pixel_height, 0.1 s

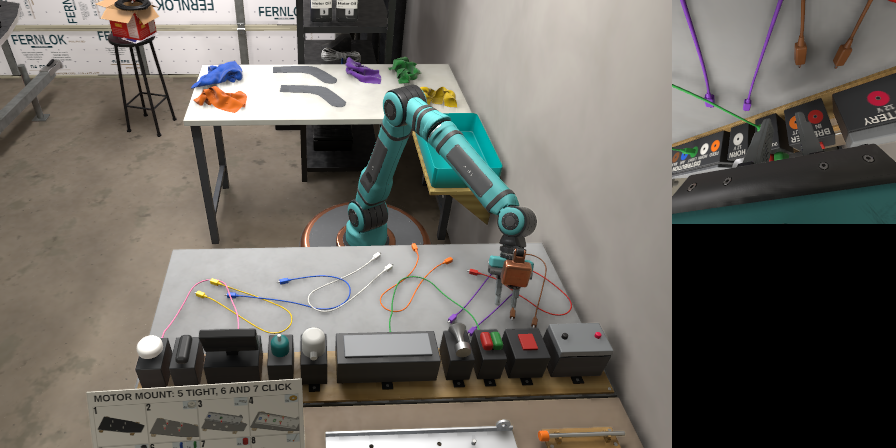R 484 1117 994, -11 81 -58, 99 0 -17, 32. Camera 1209, 1 65 76, 100 -1 0

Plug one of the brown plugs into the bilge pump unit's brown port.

R516290090500514500500
